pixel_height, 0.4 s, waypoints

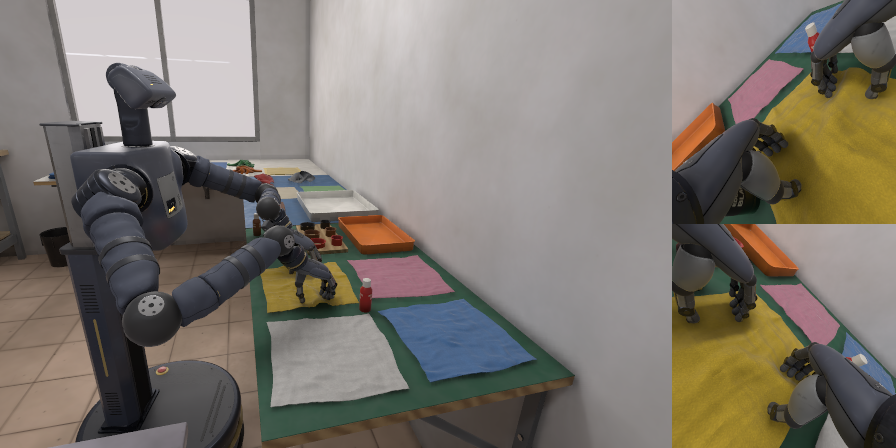R -50 507 858, -2 100 5, 83 -1 55, 49, tips 15 16 124, 21 80 125, 4 79 125, -12 81 122, -28 82 109. L -93 506 1008, 1 100 -5, -100 1 4, 52, tips 15 -14 125, 21 -81 126, 4 -81 125, -12 -81 121, -28 -83 109. Base. Camera 522, 1 33 95, 100 -3 0

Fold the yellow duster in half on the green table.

R312295012500500500509t499493500i500500500m500504500r500500500l500500500 L301270014500500500499t499499499i500500500m500501500r500500500l500500500
